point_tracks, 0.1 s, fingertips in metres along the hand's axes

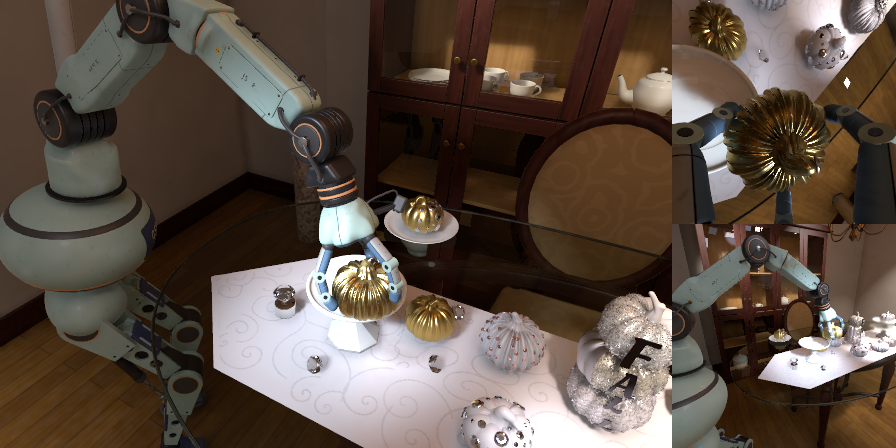R 49 103 724, 28 93 25, -28 33 -90, 103, tips 0 -63 147, 49 28 147, -51 29 147. Camera 679, 0 -84 -54
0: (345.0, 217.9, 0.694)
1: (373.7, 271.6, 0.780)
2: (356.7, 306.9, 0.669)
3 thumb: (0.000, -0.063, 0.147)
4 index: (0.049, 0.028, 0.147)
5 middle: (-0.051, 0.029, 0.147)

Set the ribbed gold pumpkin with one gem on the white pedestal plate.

0: (340.1, 201.5, 0.733)
1: (366.6, 255.1, 0.814)
2: (354.2, 282.5, 0.716)
3 thumb: (0.000, -0.035, 0.145)
4 index: (0.012, 0.007, 0.138)
5 middle: (-0.014, 0.007, 0.139)
